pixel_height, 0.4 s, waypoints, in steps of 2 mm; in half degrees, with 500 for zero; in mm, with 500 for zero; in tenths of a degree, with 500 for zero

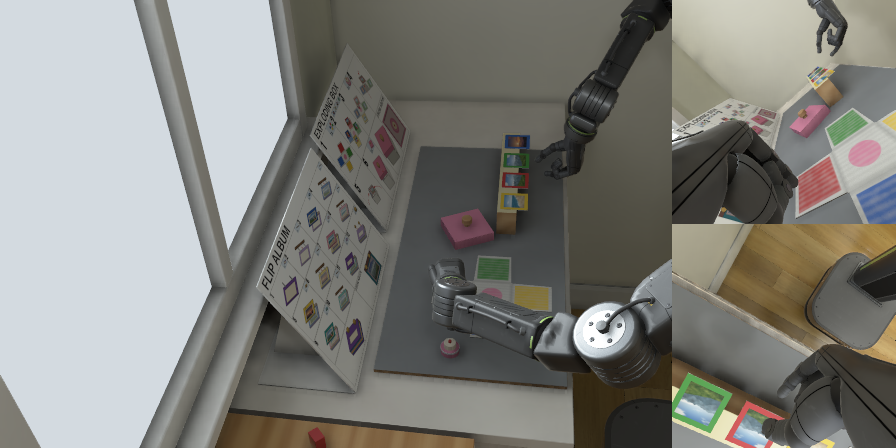R 345 1032 1410, -75 57 34, 51 82 -25, 14, tips 12 21 104, 13 58 105, 5 37 63, -8 34 55, -18 33 50. L 116 1068 1094, 1 92 40, -2 40 -92, 0, tips 17 -37 67, 15 -40 105, 5 -37 63, -9 -34 55, -19 -32 50. Base. Camera 1901, -6 63 77, 100 10 0

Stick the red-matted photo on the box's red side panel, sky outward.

R540173420503493502499t500500500i500499500m500500500r500500500l500500501 L452288415t501500501i499500499m500500500r500501501l500500501
